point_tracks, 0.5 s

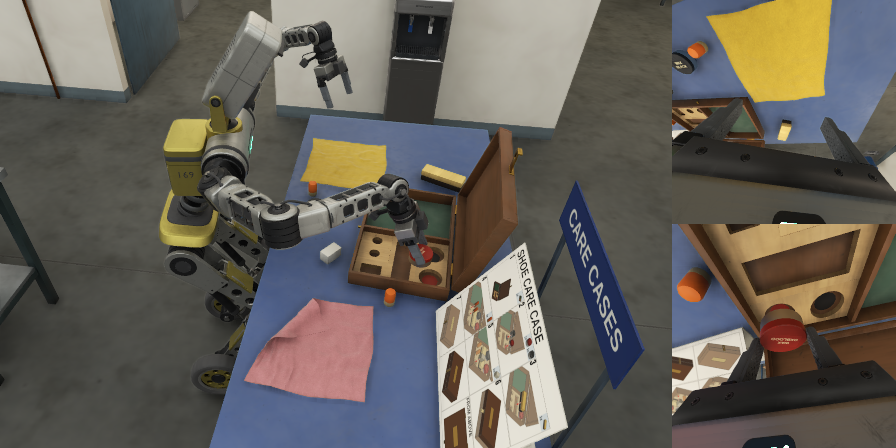R 221 69 1332, 42 74 53, 21 -64 73, 61. L 11 -416 1686, 30 83 47, 53 -55 64, 110. Base. Camera 1037, 3 -75 -66
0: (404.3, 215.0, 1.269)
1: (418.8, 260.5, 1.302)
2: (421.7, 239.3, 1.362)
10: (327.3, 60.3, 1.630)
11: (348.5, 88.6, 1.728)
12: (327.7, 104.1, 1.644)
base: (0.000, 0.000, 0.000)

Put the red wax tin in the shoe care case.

0: (416.2, 227.7, 1.279)
1: (430.8, 271.1, 1.315)
2: (432.9, 252.1, 1.367)
10: (327.2, 60.3, 1.630)
11: (348.5, 88.6, 1.728)
12: (327.6, 104.1, 1.644)
